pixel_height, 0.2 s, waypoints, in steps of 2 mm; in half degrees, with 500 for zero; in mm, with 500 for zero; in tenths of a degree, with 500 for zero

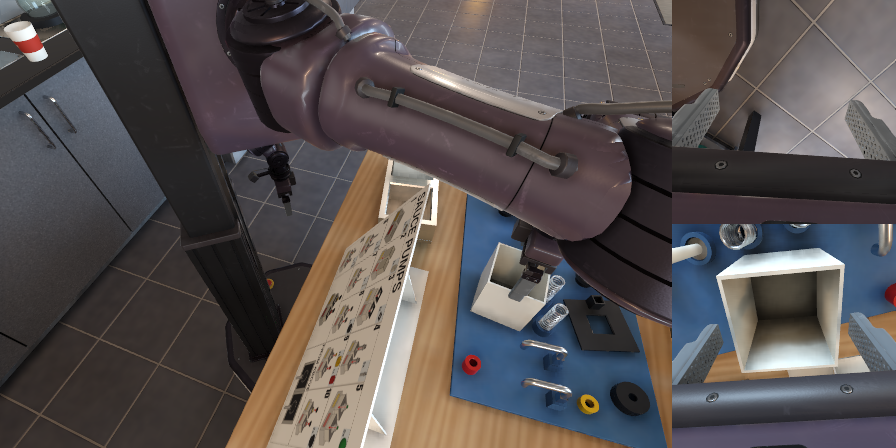R 315 557 338, 0 100 0, -46 0 -89, 110. L -206 934 854, 0 100 0, -27 0 96, 110. Base. Camera 1478, -2 78 62, 100 3 0

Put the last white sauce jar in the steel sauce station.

R518271451500500500500 L285199272500500500500 B500500500
